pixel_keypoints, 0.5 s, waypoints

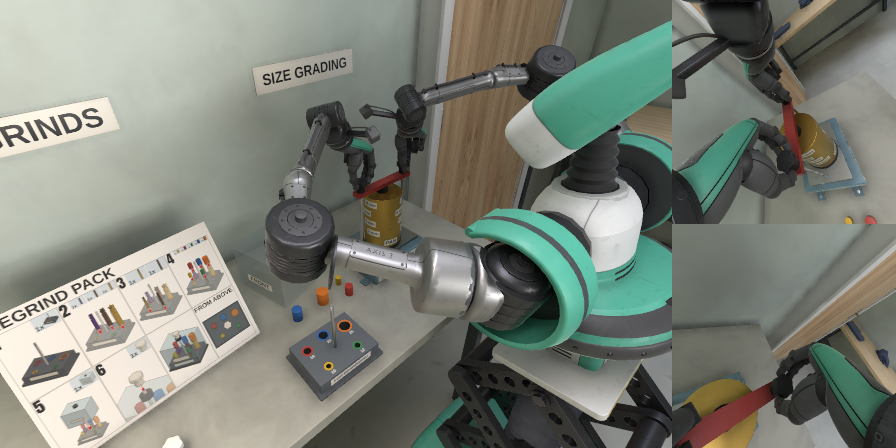R 182 -164 990, 5 82 57, 24 -56 79, 27, tips 9 25 123, 24 67 124, 6 68 124, -10 43 55, -22 42 50. L 62 -106 908, 5 82 58, -58 49 -65, 28, tips 15 -27 124, 24 -69 126, 6 -70 126, -10 -43 56, -22 -42 51. Base. Camera 712, -5 -82 -56

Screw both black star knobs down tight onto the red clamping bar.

R568344502564412508566405496t515524493i499491498m500491497r500500500l500500500 L523366501520440506527431495t501475491i499512497m500511497r500500500l501501501
